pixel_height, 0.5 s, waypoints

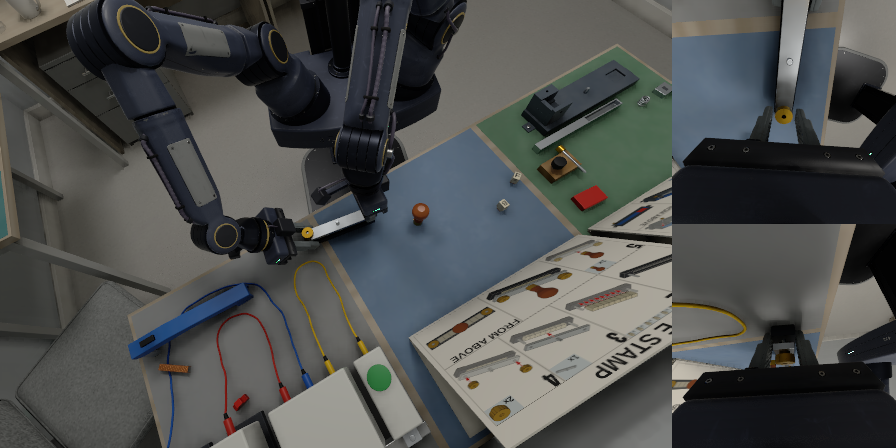R -140 686 258, 61 76 23, -35 0 94, 32. L -10 651 306, 0 100 1, -36 0 93, 32. Camera 705, -11 92 38, 99 12 0

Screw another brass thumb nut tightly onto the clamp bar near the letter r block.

R309236019500500500490 L366208054500412500500
